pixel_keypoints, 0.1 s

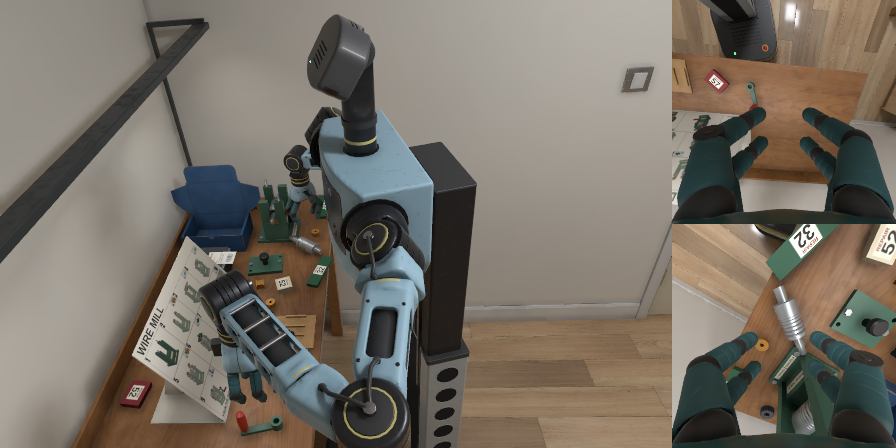R -101 -26 1669, 9 80 59, -86 36 -36, 53, tips 19 -35 131, 19 35 131, -19 35 131, -19 -35 131. L -150 291 904, 9 80 59, 4 59 -81, 37, tips 19 27 131, 19 -26 131, -19 -26 131, -19 26 131. Base. Camera 1897, -8 -80 -59

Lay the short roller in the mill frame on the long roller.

R466467515479501520461519508t500500500i500500500m500500500r500500500 L404671501416758498418715503i500500500m500500500r500499500 B500500500
